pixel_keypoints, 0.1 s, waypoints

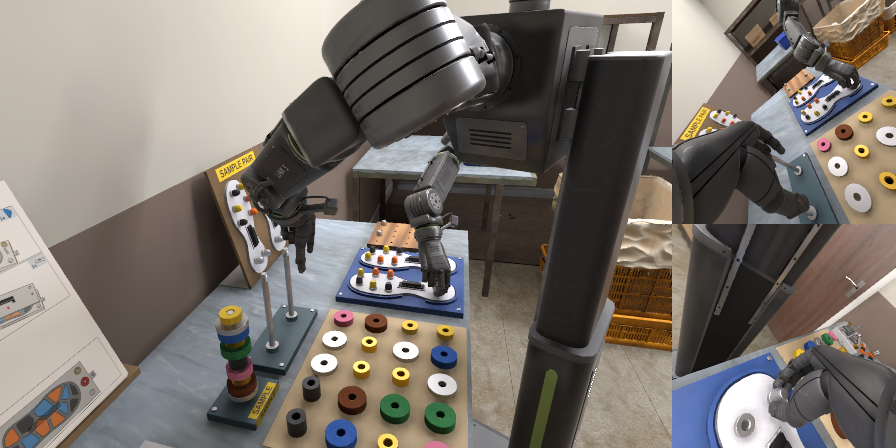R 240 153 955, 3 91 41, 13 40 -91, 13, tips 12 24 104, 20 49 105, 6 50 105, -8 34 51, -18 32 47. L -52 57 712, 4 92 40, -14 40 -90, 38, tips 13 -5 104, 12 -73 105, 5 -36 63, -9 -33 55, -18 -33 50. Base. Camera 572, -3 -92 -40

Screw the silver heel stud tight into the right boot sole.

R604528502601592495601599507t503512496i499496499m499493497r500500499l501501498 L465450499466560497473534503t500501500i500499500m500500500r500500500l501500499 B500500500
